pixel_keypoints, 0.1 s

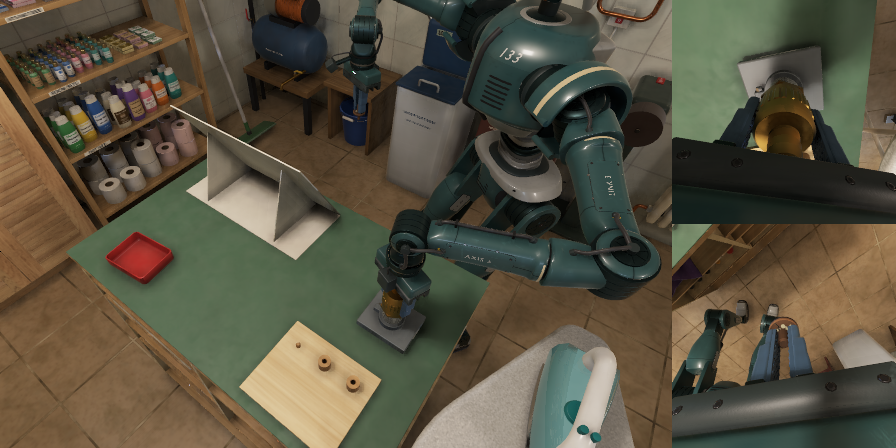R 66 -329 1106, -1 66 75, -52 -64 56, 11. L 122 153 808, 0 67 75, 50 65 -58, 55. Base. Camera 805, 1 -67 -75

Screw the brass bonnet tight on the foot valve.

R525262500525327502520321498 L566557501571636493546585507
